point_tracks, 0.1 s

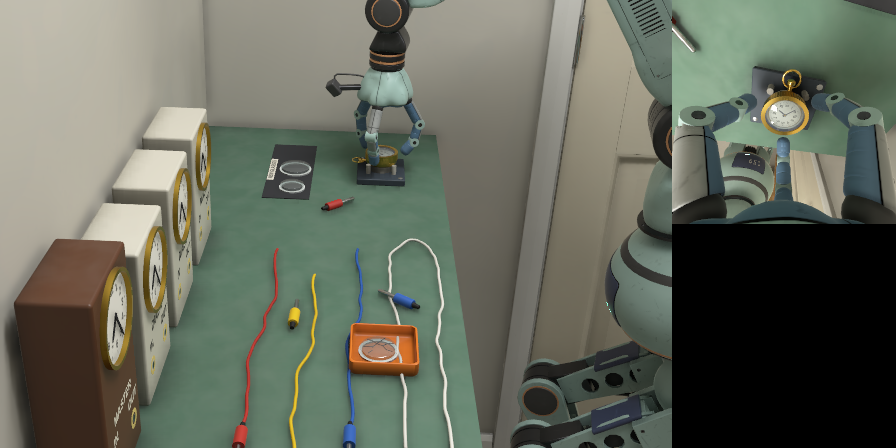R 81 -132 1613, -3 88 47, 36 -43 83, 68, tips 0 -43 146, 37 22 147, -35 19 145. Base. Camera 678, 3 -89 -46
0: (384.8, 82.3, 1.558)
1: (373.1, 156.8, 1.577)
2: (389.1, 138.8, 1.650)
3: (0.000, -0.043, 0.146)
4: (0.037, 0.022, 0.147)
5: (-0.035, 0.019, 0.145)
base: (0.000, 0.000, 0.000)

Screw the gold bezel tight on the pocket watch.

0: (384.9, 80.3, 1.556)
1: (373.2, 155.0, 1.575)
2: (389.2, 137.0, 1.649)
3: (0.000, -0.043, 0.145)
4: (0.036, 0.022, 0.145)
5: (-0.036, 0.020, 0.145)
